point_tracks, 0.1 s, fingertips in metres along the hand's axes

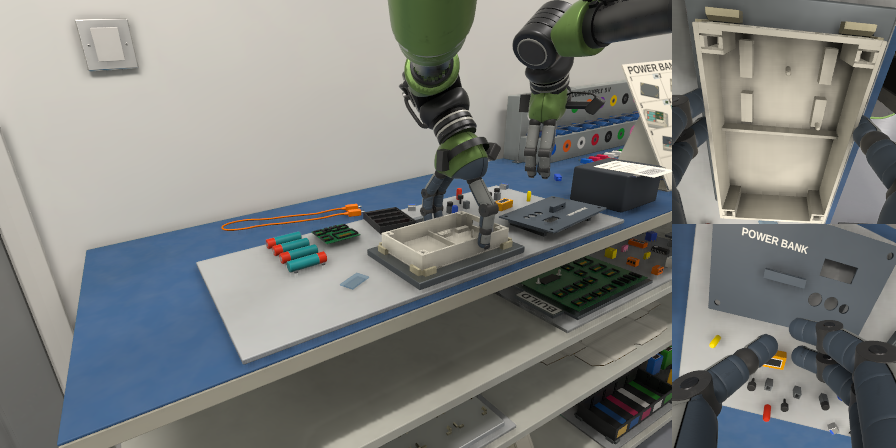R 380 -104 760, 7 93 36, -60 33 -73, 9, tips 0 -13 145, 12 12 146, -12 12 146. L 198 6 667, 6 93 36, 46 29 -84, 98, tips 0 57 146, 12 -58 147, -12 -58 147. Base. Camera 308, -7 -93 -36
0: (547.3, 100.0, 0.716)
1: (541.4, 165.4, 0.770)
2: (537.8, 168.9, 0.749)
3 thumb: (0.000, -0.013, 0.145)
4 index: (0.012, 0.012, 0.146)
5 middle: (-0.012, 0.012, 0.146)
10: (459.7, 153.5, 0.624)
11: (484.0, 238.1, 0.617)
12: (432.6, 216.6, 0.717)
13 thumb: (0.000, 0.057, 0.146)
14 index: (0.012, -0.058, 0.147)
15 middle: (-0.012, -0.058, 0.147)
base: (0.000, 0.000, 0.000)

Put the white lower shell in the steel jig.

0: (547.3, 100.1, 0.717)
1: (541.4, 165.4, 0.771)
2: (537.8, 169.0, 0.749)
3 thumb: (0.000, -0.013, 0.146)
4 index: (0.012, 0.013, 0.146)
5 middle: (-0.012, 0.013, 0.146)
10: (459.4, 153.4, 0.625)
11: (480.1, 236.6, 0.624)
12: (434.6, 217.6, 0.712)
13 thumb: (0.000, 0.054, 0.146)
14 index: (0.012, -0.056, 0.147)
15 middle: (-0.012, -0.056, 0.147)
